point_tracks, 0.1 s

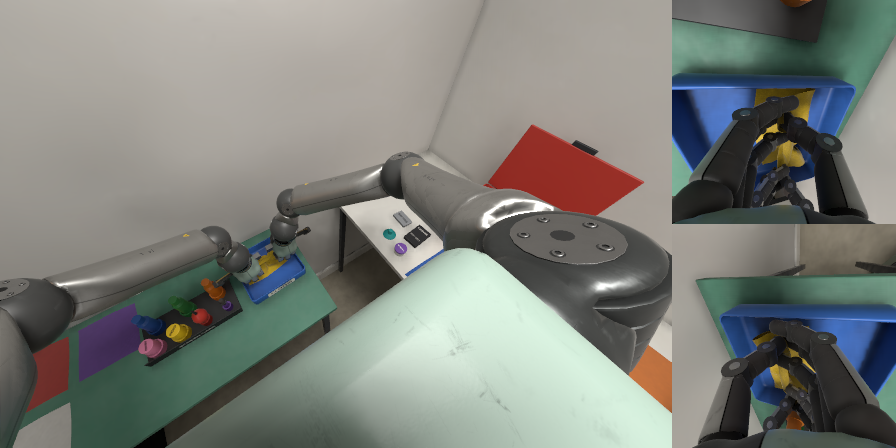R -194 97 864, -23 38 90, 55 81 -20, 0, tips 0 -6 145, 23 -6 143, 0 8 149, -23 -6 144. L -289 160 824, -13 33 93, -58 -79 20, 0, tips 0 3 145, 23 7 144, 0 -11 149, -23 3 144. Base. Camera 807, 0 -57 -82
0: (281.9, 239.5, 0.756)
1: (279.3, 247.9, 0.866)
2: (282.1, 252.5, 0.862)
3: (0.000, -0.006, 0.145)
4: (0.023, -0.006, 0.143)
5: (0.000, 0.008, 0.149)
6: (-0.023, -0.006, 0.144)
10: (242.5, 263.6, 0.712)
11: (248.9, 267.3, 0.826)
12: (251.9, 272.2, 0.822)
13: (0.000, 0.003, 0.145)
14: (0.023, 0.007, 0.144)
15: (0.000, -0.011, 0.149)
16: (-0.023, 0.003, 0.144)
base: (0.000, 0.000, 0.000)

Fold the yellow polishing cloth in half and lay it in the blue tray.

0: (282.7, 242.2, 0.759)
1: (280.3, 250.0, 0.869)
2: (283.1, 254.6, 0.865)
3: (0.000, 0.005, 0.139)
5: (0.000, -0.007, 0.143)
10: (244.2, 266.1, 0.715)
11: (250.4, 269.5, 0.829)
12: (253.4, 274.3, 0.825)
13: (0.000, -0.010, 0.138)
14: (0.023, 0.007, 0.143)
15: (0.000, 0.003, 0.143)
16: (-0.023, 0.004, 0.143)
